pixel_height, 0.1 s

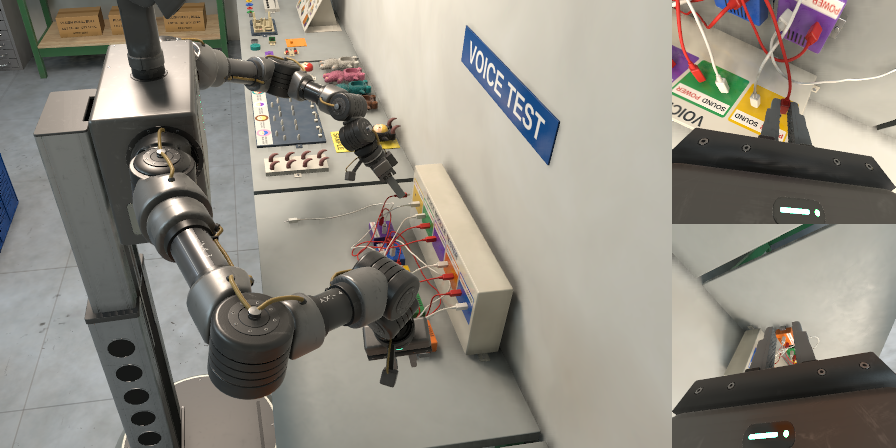R 128 874 736, 21 94 28, -98 22 0, 24. L 181 950 1401, 59 80 -13, -15 26 95, 12. Base. Camera 1086, 0 60 80, 100 0 0

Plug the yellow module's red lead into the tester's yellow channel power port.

R402360212 L398191136500500500488 B500500500
